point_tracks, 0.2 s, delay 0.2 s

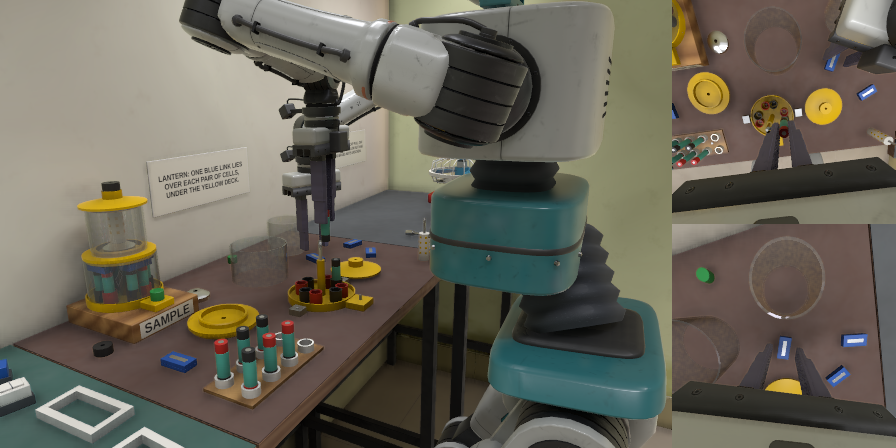R -50 43 1138, 2 97 25, 81 -17 56, 42. L -21 -15 932, 2 97 24, 49 -22 84, 16. Base. Camera 367, -2 -97 -25
0: (311.4, 190.5, 1.108)
1: (301.9, 244.1, 1.121)
2: (324.3, 239.0, 1.156)
10: (321.7, 151.2, 0.903)
11: (328.4, 213.0, 0.947)
12: (318.8, 216.9, 0.917)
base: (0.000, 0.000, 0.000)

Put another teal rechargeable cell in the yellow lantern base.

0: (311.4, 190.6, 1.108)
1: (301.9, 244.2, 1.121)
2: (324.4, 239.1, 1.156)
10: (322.0, 161.5, 0.907)
11: (328.3, 222.5, 0.950)
12: (319.4, 226.5, 0.922)
